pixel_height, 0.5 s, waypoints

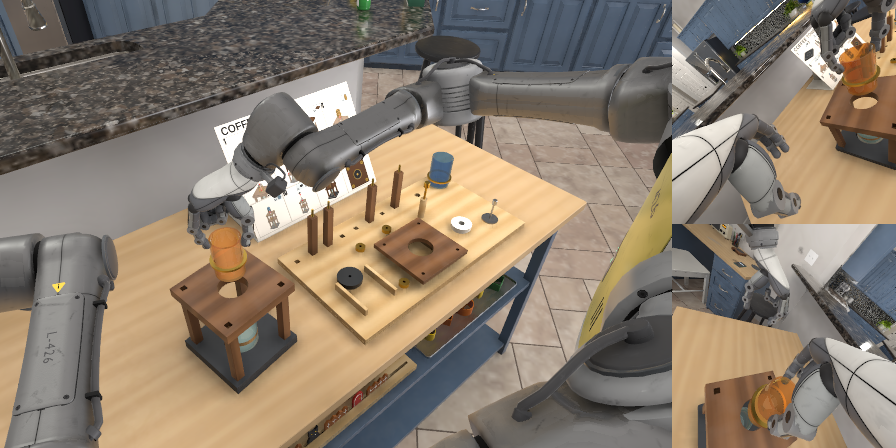R -175 545 587, 1 100 0, -100 1 -5, 32, tips 13 15 134, 16 78 135, 7 48 68, -12 46 60. L -347 574 449, 0 100 0, 28 0 -96, 60, tips 12 -13 134, 26 -89 135, 7 -89 135, -11 -44 71. Base. Camera 836, 2 65 76, 100 -2 0

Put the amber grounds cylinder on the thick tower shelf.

R224251266500500501485t500522496i502479495m500500500 L091315262500500500501t500501500i500499500m500500500r500500500 B500500500
